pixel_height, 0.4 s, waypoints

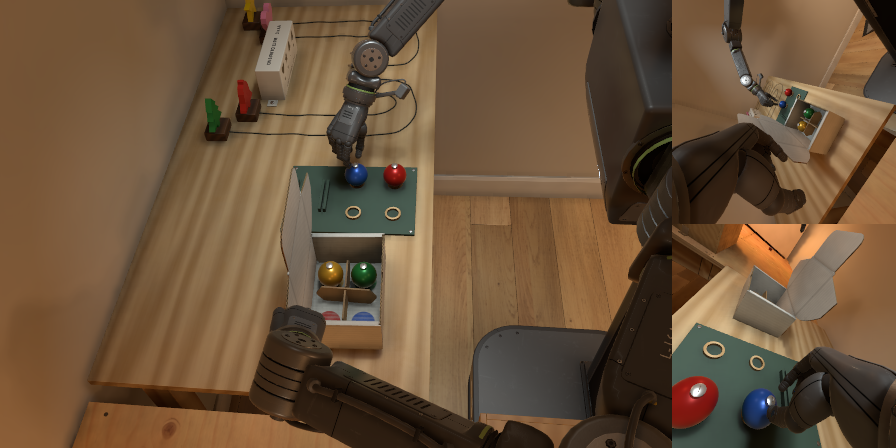R -52 905 883, 0 100 -4, -56 -4 -82, 11, tips 13 23 104, 12 56 105, 5 37 62, -8 34 56, -18 33 50. L -120 724 363, -33 94 8, -25 0 -97, 24, tips 13 -14 104, 13 -65 105, 5 -36 62, -9 -34 56, -18 -32 50. Base. Camera 983, -8 78 62, 100 10 0

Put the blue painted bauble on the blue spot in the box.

R353161069500500500501t500500500i500500500m500500499r500500499l500500500 L296354259500499500500t501499500i501500500m500500500r500500500l500500500 B500500500
